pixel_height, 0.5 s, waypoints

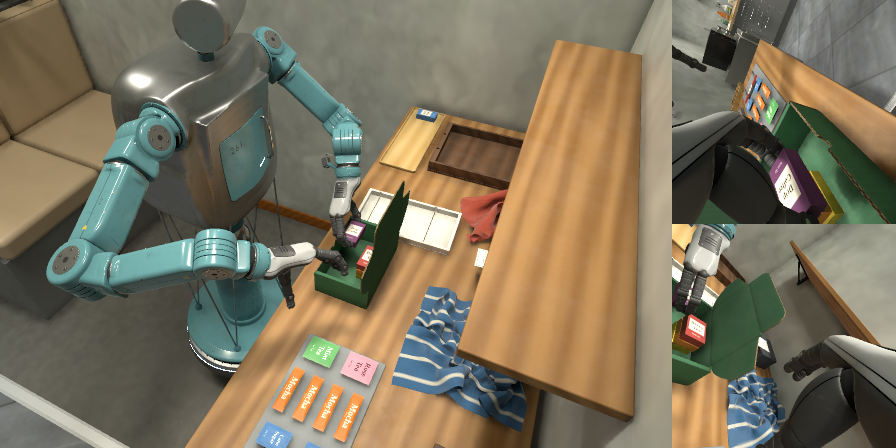R -36 730 559, 41 91 -6, 82 -33 47, 96, tips 15 -12 123, 21 106 124, 4 106 125. L 44 858 826, 36 92 -16, 41 0 91, 65, tips 15 -7 124, 21 -86 125, 4 -87 125. Base. Camera 965, 0 71 70, 100 0 0

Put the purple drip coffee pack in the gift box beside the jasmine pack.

R315284235t500500500 L348235105499501500485t500488500i500507500m500504499 B500500500
